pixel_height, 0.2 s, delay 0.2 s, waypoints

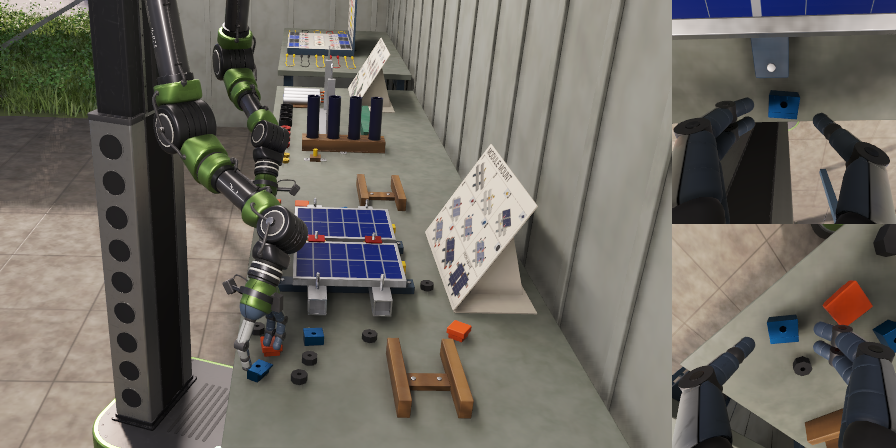R -107 788 1162, 0 100 0, 49 0 87, 65, tips 0 -42 146, 12 40 146, -12 41 147. L -144 789 1703, 0 100 0, -7 0 -100, 65, tips 0 42 146, 12 -41 147, -12 -41 147. Base. Camera 845, 2 41 91, 100 -5 0

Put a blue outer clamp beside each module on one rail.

R259363028500499500466t500518500i500482500m500482500 L264239028500500500467t500483500i500516500m500517500 B500500500
